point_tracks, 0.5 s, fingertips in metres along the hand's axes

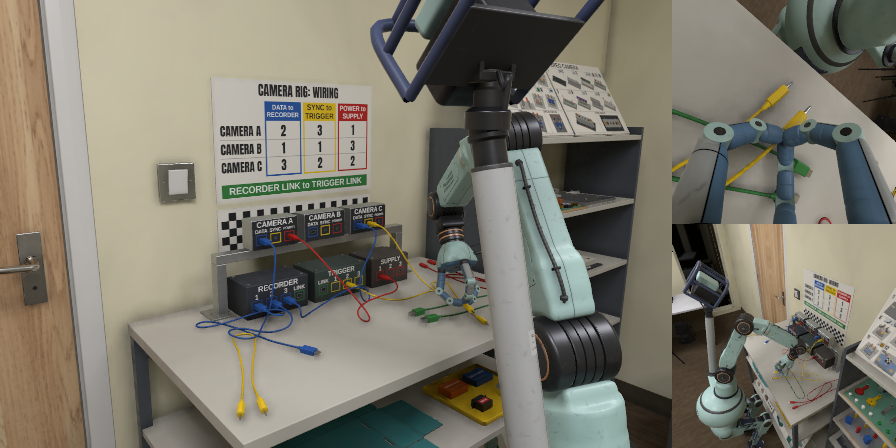R 297 186 1165, 10 92 -37, -77 -16 -61, 1, tips 0 -9 133, 6 3 130, -8 6 133. Base. Camera 1296, 0 -98 -20
0: (454.1, 254.7, 1.209)
1: (466.9, 304.4, 1.171)
2: (461.2, 303.8, 1.158)
3 thumb: (0.000, -0.009, 0.133)
4 index: (0.006, 0.003, 0.130)
5 middle: (-0.008, 0.006, 0.133)
base: (0.000, 0.000, 0.000)

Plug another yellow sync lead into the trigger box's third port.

0: (454.3, 250.3, 1.207)
1: (467.0, 299.8, 1.169)
2: (461.6, 299.2, 1.156)
3 thumb: (0.000, -0.005, 0.130)
4 index: (0.004, 0.002, 0.129)
5 middle: (-0.004, 0.002, 0.129)
